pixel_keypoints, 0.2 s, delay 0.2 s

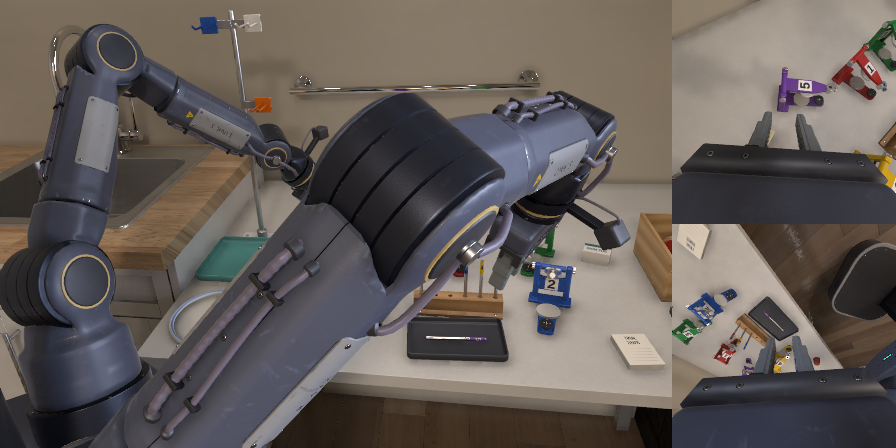R 220 62 731, -7 69 72, -67 50 -55, 24. L 11 -40 1186, 59 46 67, 58 33 -74, 34. Camera 615, -7 -89 -45

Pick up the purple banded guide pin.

R678450637663540607656567601 L469426504512475504497464504
